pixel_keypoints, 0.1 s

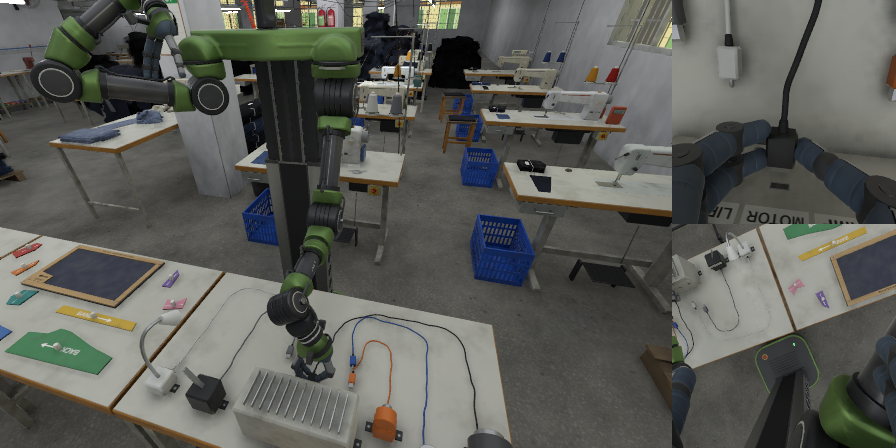R -475 -421 852, -5 95 31, -85 -21 48, 126, tips 0 -75 146, 12 74 147, -12 74 147. L -61 399 802, -8 86 50, 95 21 -21, 15, tips 0 15 144, 12 -18 146, -12 -17 146. Base. Camera 1646, -2 -83 -56

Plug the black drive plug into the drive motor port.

R325200501346272501316275500 L478680495479728497472725493t500469481i500530485m500530486 B500500500
